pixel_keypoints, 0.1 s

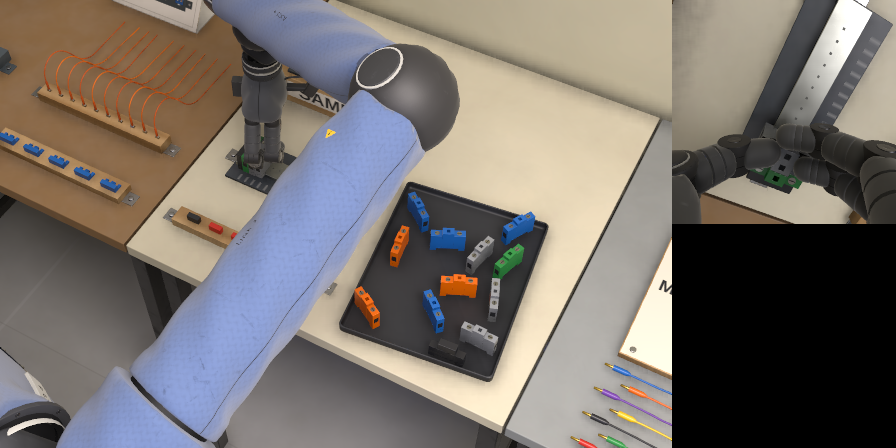R -108 -123 1729, 2 63 77, -11 77 -63, 3, tips 0 -14 158, 15 3 158, -15 19 161. Base. Camera 2181, -2 -60 -80

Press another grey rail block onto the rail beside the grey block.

R429314504435387503433399505t500505497i500500500m500491496 B500500500
